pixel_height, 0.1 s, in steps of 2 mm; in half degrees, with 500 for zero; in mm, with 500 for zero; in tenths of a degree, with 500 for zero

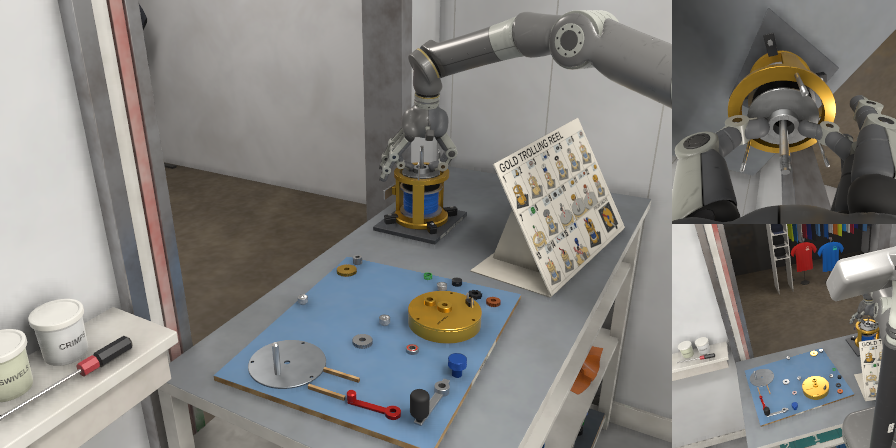R 193 571 1569, -4 99 14, -100 -5 5, 34, tips 0 -30 157, 30 95 176, 0 28 160, -30 95 176. Base. Camera 1522, -2 41 91, 100 4 0

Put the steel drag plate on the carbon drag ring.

R420168476500500500485t500506498i500501500m500490497r500501500 B500500500
